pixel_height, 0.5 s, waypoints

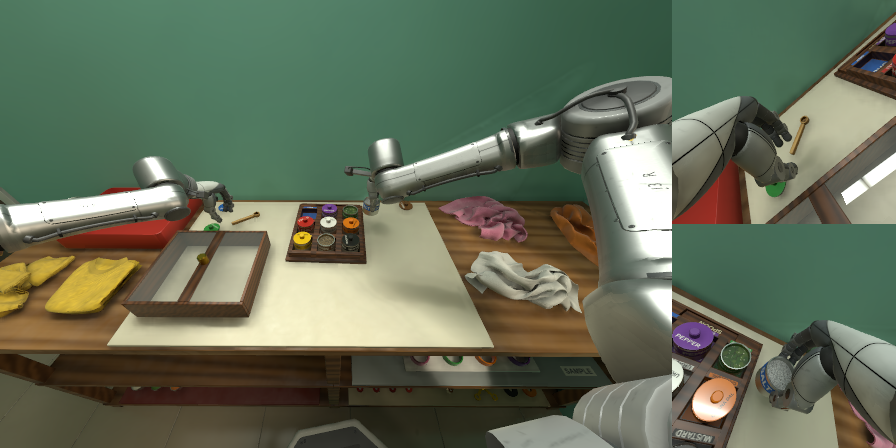R 122 440 599, 0 100 0, 20 0 98, 46, tips 14 21 134, 26 84 135, 7 82 135, -11 46 61. L -364 459 562, 2 100 5, -17 6 -98, 33, tips 15 -26 134, 26 -75 135, 7 -75 135, -11 -43 71. Base. Camera 566, 0 67 74, 100 0 0

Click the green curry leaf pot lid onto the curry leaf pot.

R334192145500537500485t500517497i499489498m500492498r500500500 L206217069501490500501t500500500i500501500m500500500r500500500 B500500500
